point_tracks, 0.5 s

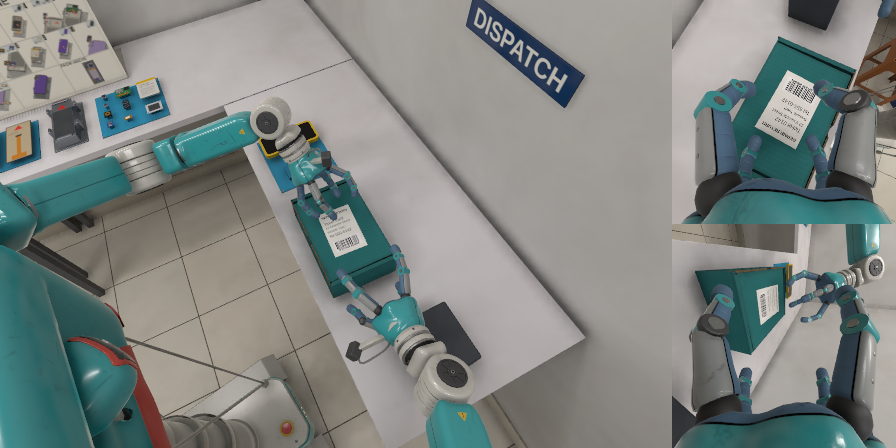R 66 102 661, -38 -57 73, 51 -79 -35, 126, tips 0 -72 123, 71 0 123, 0 72 123, -72 0 123. L -4 -44 783, 56 73 39, -8 52 -85, 86, tips 0 49 124, 47 0 124, 0 -50 124, -49 0 124. Base. Camera 792, -6 -51 -86
0: (406.9, 333.1, 0.573)
1: (350.5, 309.0, 0.686)
2: (395.2, 249.1, 0.635)
3: (0.000, -0.072, 0.123)
4: (0.071, 0.000, 0.123)
5: (0.000, 0.072, 0.123)
6: (-0.072, 0.000, 0.123)
10: (299.7, 156.6, 0.736)
11: (331.0, 214.5, 0.738)
12: (335.4, 191.1, 0.828)
13: (0.000, 0.049, 0.124)
14: (0.047, 0.000, 0.124)
15: (0.000, -0.050, 0.124)
16: (-0.049, 0.000, 0.124)
base: (0.000, 0.000, 0.000)

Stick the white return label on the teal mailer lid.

0: (406.9, 333.1, 0.573)
1: (350.5, 309.0, 0.687)
2: (395.1, 249.2, 0.635)
3: (0.000, -0.073, 0.123)
4: (0.073, 0.000, 0.123)
5: (0.000, 0.073, 0.123)
6: (-0.073, 0.000, 0.123)
10: (273.8, 111.5, 0.742)
11: (303.3, 173.1, 0.727)
12: (313.2, 147.8, 0.851)
13: (0.000, 0.073, 0.123)
14: (0.073, 0.000, 0.123)
15: (0.000, -0.072, 0.123)
16: (-0.073, 0.000, 0.123)
